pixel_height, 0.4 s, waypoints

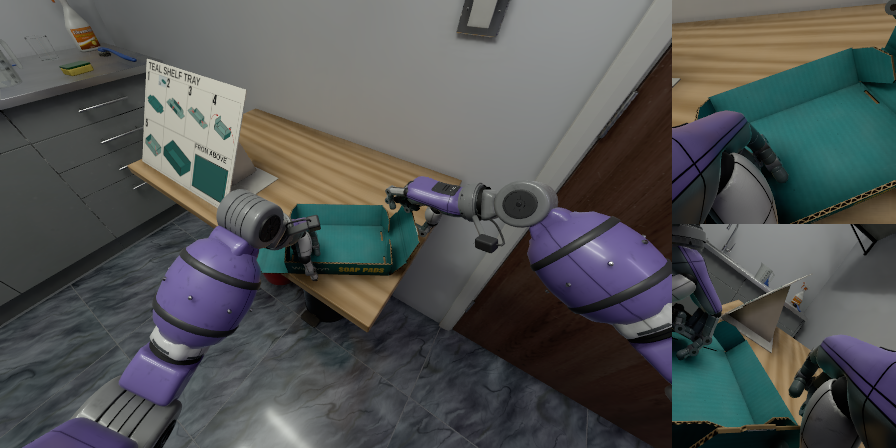R 136 392 396, -32 91 27, -70 -42 58, 28, tips 16 17 106, 16 76 108, 6 44 74, -10 40 66. L -44 458 336, 31 94 -17, -1 -17 -99, 38, tips 15 -5 124, 16 -72 123, 6 -44 73, -10 -41 65. Base. Head 0 46. Camera 477, 0 72 70, 100 0 0

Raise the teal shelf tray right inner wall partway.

R377212097500500500499t500500500i500500500m500500500r500500500 L314262010498500501507t500499500i498484501m500500500r500500499 B500500500
